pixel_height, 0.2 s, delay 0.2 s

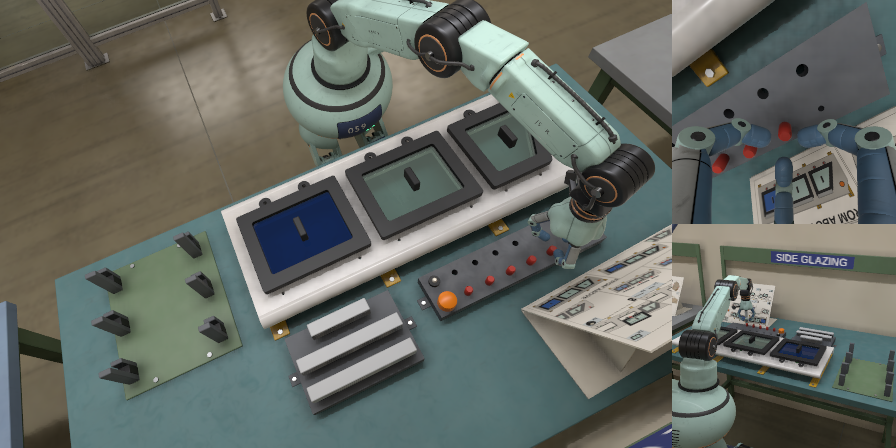R 363 808 356, 0 100 1, 81 1 -59, 29, tips 0 -22 132, 20 12 133, -20 11 132. Base. Camera 866, -10 88 47, 99 11 0

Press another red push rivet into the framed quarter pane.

R551249034499500500499t500500500i501500500m499501501
